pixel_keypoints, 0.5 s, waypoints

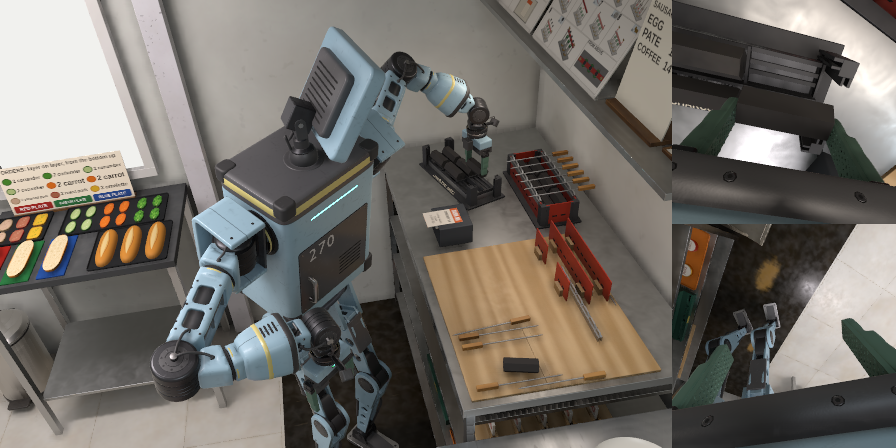R -8 389 1480, 12 78 61, -67 52 -53, 110. L 484 -204 2168, 12 79 61, 38 53 -76, 85. Base. Camera 1337, -12 -79 -61

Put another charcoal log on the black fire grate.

R489694500514718500477772500 L639370506646425508630405504 B500500500
